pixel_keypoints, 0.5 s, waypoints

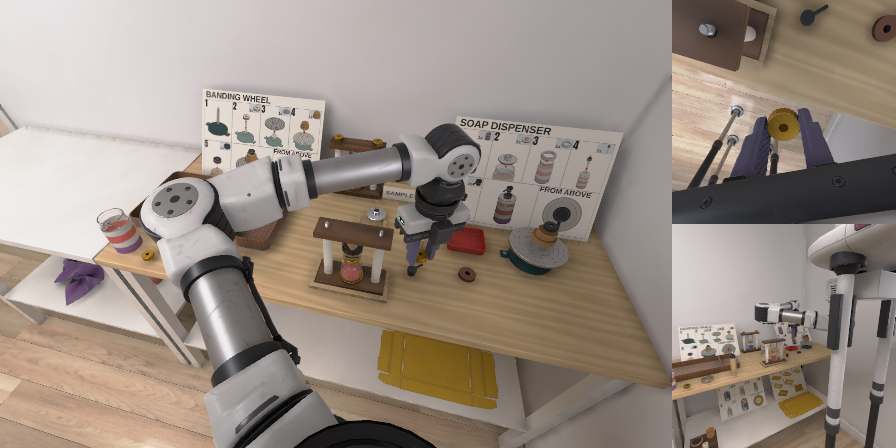R 162 60 600, 0 72 69, 96 -20 21, 29. Base. Head 13 44. Camera 660, 0 -72 -69

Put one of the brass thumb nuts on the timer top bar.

R588429503574511500579501503 B500500500 E500500
